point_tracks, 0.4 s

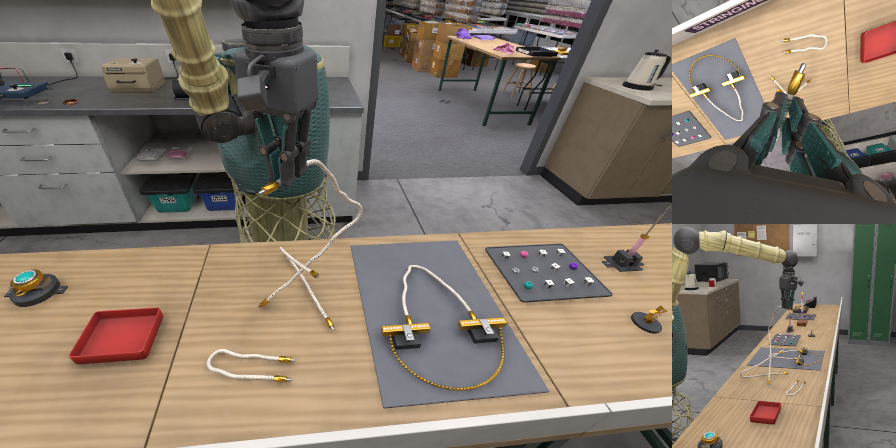R -68 -80 444, 0 75 66, -87 -32 36, 7. Base. Camera 625, 2 -79 -61
0: (276.7, 75.7, 0.365)
1: (294.9, 168.4, 0.439)
2: (278.9, 163.4, 0.449)
base: (0.000, 0.000, 0.000)

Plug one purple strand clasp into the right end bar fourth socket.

0: (293.3, -10.4, 0.290)
1: (310.3, 116.3, 0.370)
2: (295.0, 113.7, 0.375)
